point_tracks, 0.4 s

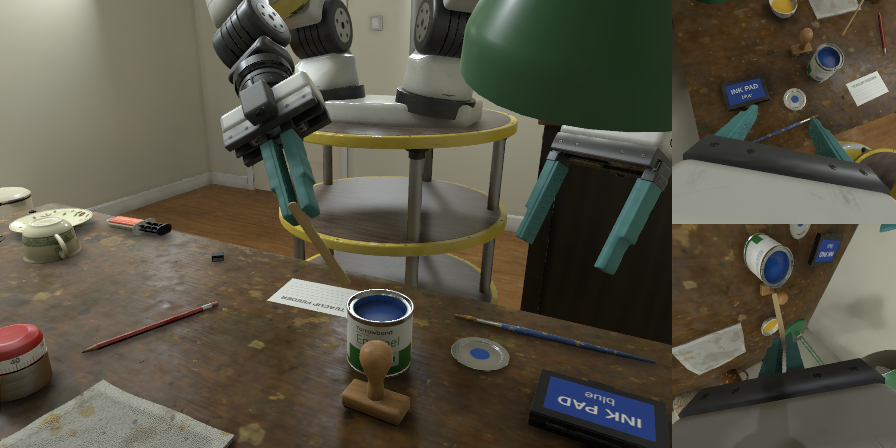R -36 -17 482, 27 82 -50, 88 -42 -23, 8. L 251 23 534, -42 91 6, -51 -29 81, 88. Camera 1057, -1 -94 -34
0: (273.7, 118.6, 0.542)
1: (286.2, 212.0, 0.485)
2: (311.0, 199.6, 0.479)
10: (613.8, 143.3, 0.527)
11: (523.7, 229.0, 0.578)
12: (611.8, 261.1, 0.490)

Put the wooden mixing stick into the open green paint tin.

0: (304.4, 121.1, 0.567)
1: (335.1, 197.3, 0.498)
2: (353.1, 191.7, 0.502)
10: (613.9, 143.2, 0.527)
11: (523.8, 229.0, 0.578)
12: (611.9, 260.9, 0.490)
